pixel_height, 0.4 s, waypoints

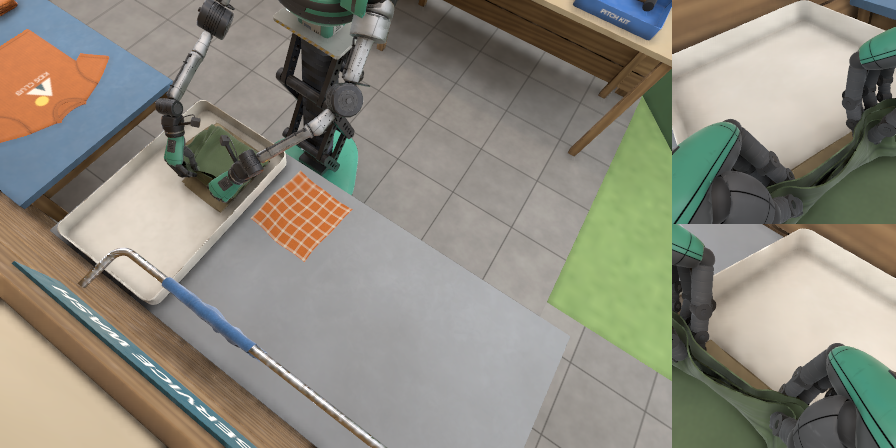R -418 1150 702, 33 94 -1, -37 12 -92, 0, tips 16 45 122, 19 60 126, 3 57 125, -13 51 121, -28 53 109. L -323 1144 636, -21 90 38, 77 -9 64, 0, tips 15 -37 125, 21 -53 126, 2 -50 127, -12 -47 121, -28 -49 110. Base. Camera 1234, 5 91 41, 100 -6 0

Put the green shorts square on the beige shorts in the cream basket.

R194169084500500500500t504530483i501475489m501490495r500500500l500500500 L219186091500500500500t506456475i498526487m503515491r500500500l500500500 B500500500
